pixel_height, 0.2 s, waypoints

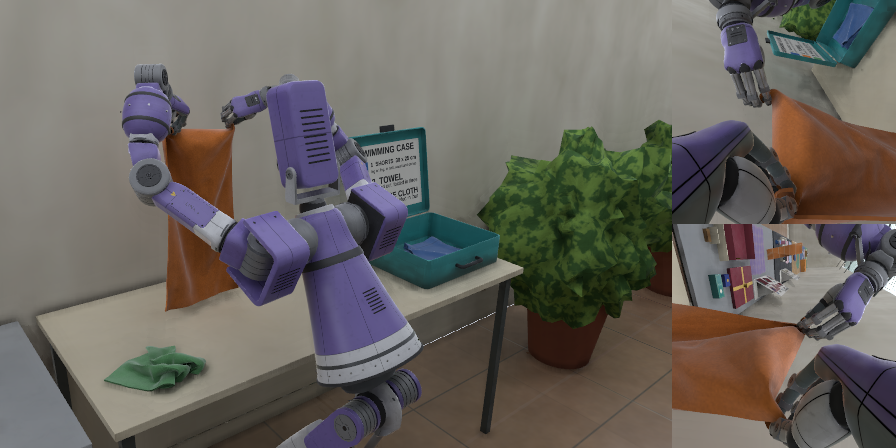R -321 326 1838, -59 58 56, -72 -7 -69, 0, tips 18 44 122, 23 57 126, 3 56 125, -12 51 121. L -470 325 1681, -41 82 39, -63 5 -77, 1, tips 16 -44 122, 21 -60 125, 4 -60 125, -13 -54 122. Base. Camera 922, 1 33 94, 100 -3 0

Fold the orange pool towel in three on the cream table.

R230122596t501524487i497481492m501490495r500500500 L169129598500500500499t503477488i498518493m500509496r500500500 B510467483
